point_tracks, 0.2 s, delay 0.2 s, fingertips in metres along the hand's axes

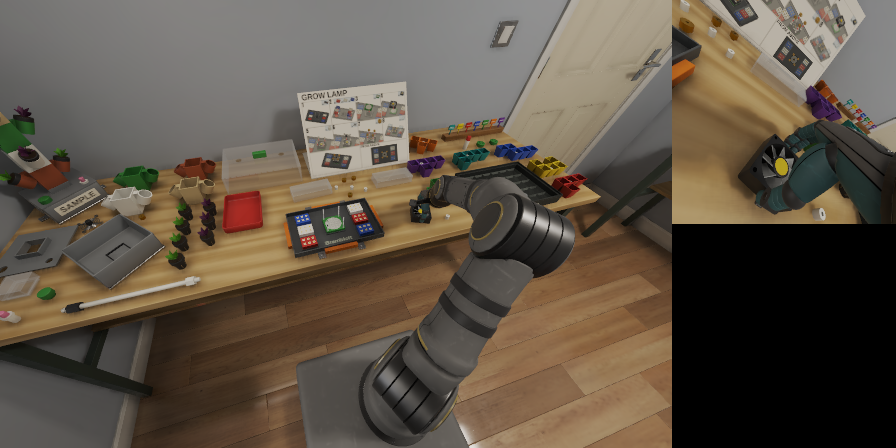R 281 -38 821, -1 67 74, 12 -74 67, 56, tips 13 6 104, 18 74 105, 3 75 105. Base. Camera 603, 0 -67 -74
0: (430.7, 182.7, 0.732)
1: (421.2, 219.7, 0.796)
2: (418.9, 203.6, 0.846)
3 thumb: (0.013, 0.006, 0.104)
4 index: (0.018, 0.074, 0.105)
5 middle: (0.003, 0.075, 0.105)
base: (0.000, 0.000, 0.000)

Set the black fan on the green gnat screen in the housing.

0: (432.9, 176.4, 0.715)
1: (422.7, 213.0, 0.784)
2: (420.7, 200.1, 0.824)
3 thumb: (0.014, 0.023, 0.103)
4 index: (0.017, 0.062, 0.105)
5 middle: (0.003, 0.067, 0.105)
